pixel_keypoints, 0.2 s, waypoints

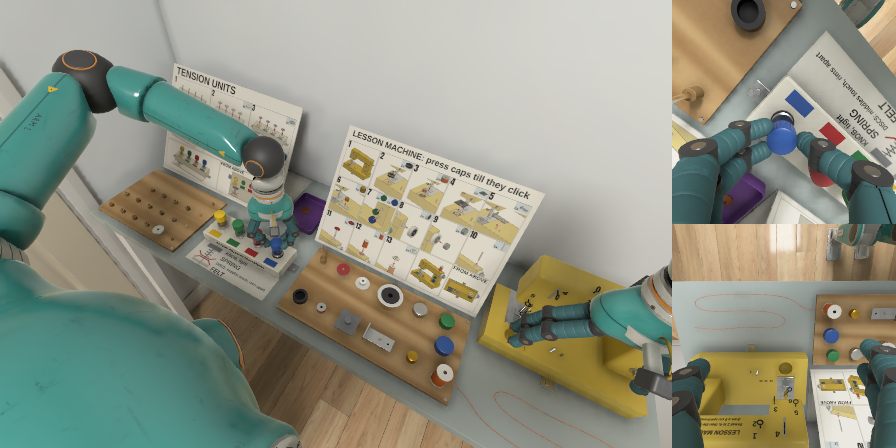R 315 174 417, -6 65 75, -90 -37 25, 126, tips 0 -75 146, 12 74 147, -12 74 147. L -139 39 728, -6 65 75, -98 11 -17, 19, tips 0 19 146, 12 -18 147, -12 -18 147. Base. Camera 656, 6 -65 -75

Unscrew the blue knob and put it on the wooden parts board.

R812638500 L434469500434526500443521501t500491497i500507498m500508497
